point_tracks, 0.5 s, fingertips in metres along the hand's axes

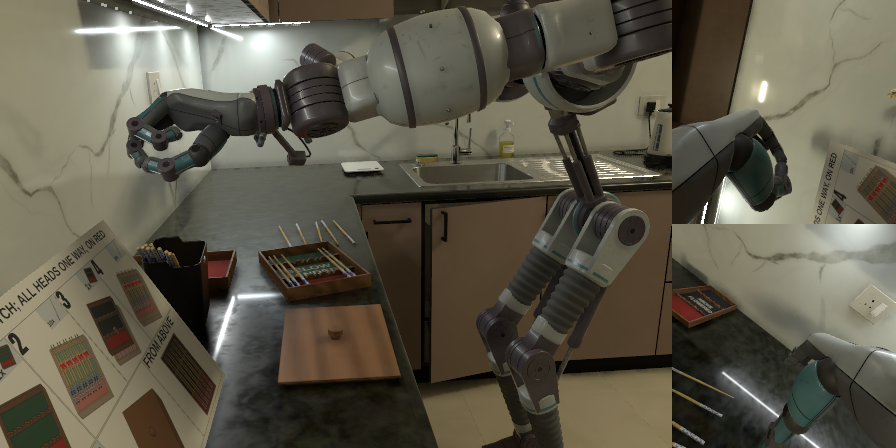R -155 -252 1686, 4 96 28, -98 9 -16, 119, tips 21 -14 152, 30 130 154, 6 130 154. L -257 -76 735, -62 67 -40, 78 58 -24, 0, tips 24 -49 133, 28 -66 135, 9 -55 85. Base. Camera 1284, -4 -96 -28
0: (280.5, 97.6, 1.652)
1: (306.2, 137.1, 1.697)
2: (259.8, 140.0, 1.675)
3 thumb: (0.021, -0.014, 0.152)
4 index: (0.030, 0.130, 0.154)
5 middle: (0.006, 0.130, 0.154)
10: (203.7, 109.9, 0.783)
11: (143.3, 168.8, 0.733)
12: (132.6, 160.4, 0.738)
13 thumb: (0.024, -0.049, 0.133)
14 index: (0.028, -0.066, 0.135)
15 middle: (0.009, -0.055, 0.085)
base: (0.000, 0.000, 0.000)

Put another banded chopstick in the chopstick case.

0: (280.5, 97.6, 1.653)
1: (306.2, 137.2, 1.697)
2: (259.8, 140.1, 1.675)
5 middle: (0.006, 0.130, 0.155)
10: (197.1, 113.0, 0.835)
11: (153.2, 174.4, 0.780)
12: (141.2, 168.1, 0.783)
13 thumb: (0.024, -0.042, 0.133)
14 index: (0.027, -0.074, 0.135)
15 middle: (0.009, -0.056, 0.089)
